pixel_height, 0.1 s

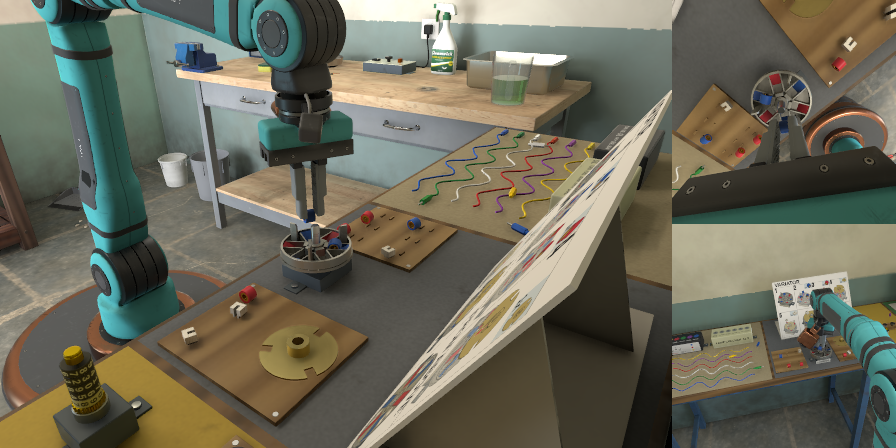R -43 275 597, 0 100 0, -93 0 -36, 13. Camera 371, -1 45 89, 100 3 0

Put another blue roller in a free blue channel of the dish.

R310216081500500500496
